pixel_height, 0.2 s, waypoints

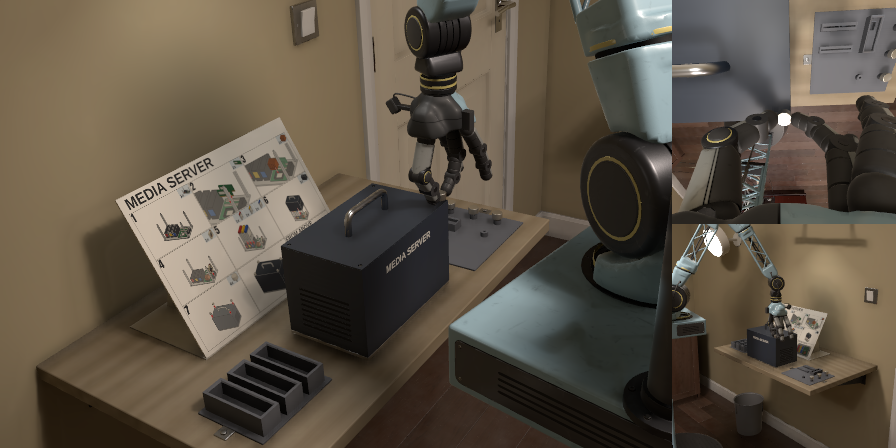R 135 595 1258, 0 100 0, 66 0 75, 15, tips 0 -20 175, 30 101 173, 0 19 177, -30 101 174. Base. Camera 796, -4 46 89, 100 8 0

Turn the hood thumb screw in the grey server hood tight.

R439188199499548500485t500513495i500494503m500479491r500497501
